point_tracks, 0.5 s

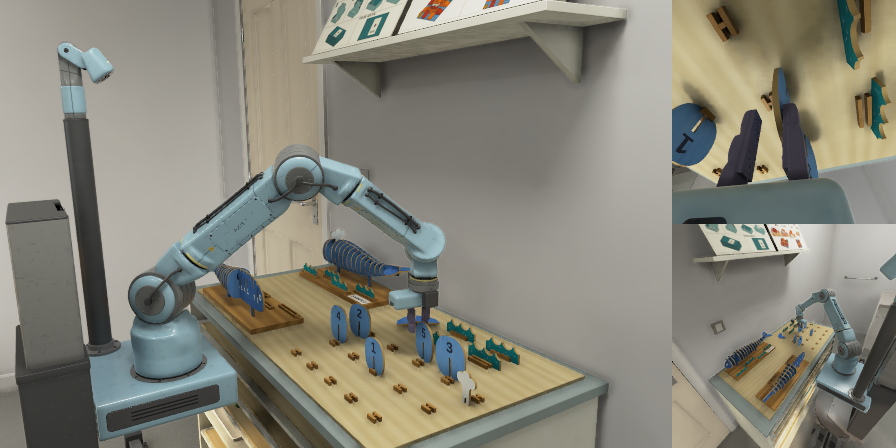R 199 233 1260, 1 97 22, 95 -8 31, 22. Base. Camera 1362, -2 -98 -19
0: (422.7, 274.5, 1.234)
1: (413.3, 325.5, 1.254)
2: (429.7, 322.9, 1.267)
base: (0.000, 0.000, 0.000)

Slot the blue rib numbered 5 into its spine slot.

0: (422.7, 274.4, 1.234)
1: (417.4, 324.8, 1.257)
2: (425.6, 323.5, 1.264)
